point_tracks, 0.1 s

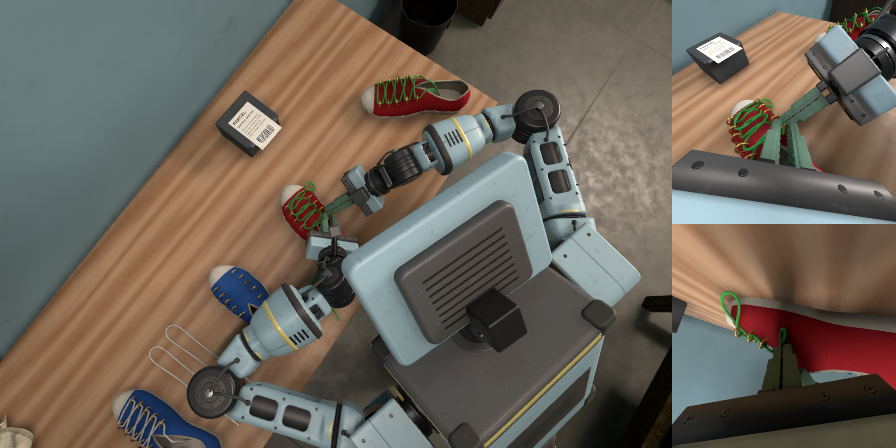R -12 -37 1127, -79 44 42, 57 78 25, 1. L -17 -11 1094, -8 -66 74, 96 15 24, 11. Base. Camera 1175, 1 -19 -98
0: (370.2, 184.8, 1.076)
1: (327.7, 204.6, 1.125)
2: (332.5, 211.2, 1.130)
10: (331.5, 254.4, 1.005)
11: (334.1, 219.5, 1.098)
12: (321.6, 217.5, 1.091)
base: (0.000, 0.000, 0.000)

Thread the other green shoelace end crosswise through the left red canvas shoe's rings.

0: (370.3, 184.8, 1.076)
1: (327.9, 204.8, 1.125)
2: (332.6, 211.2, 1.130)
10: (331.5, 254.4, 1.005)
11: (331.9, 219.2, 1.097)
12: (323.8, 217.9, 1.092)
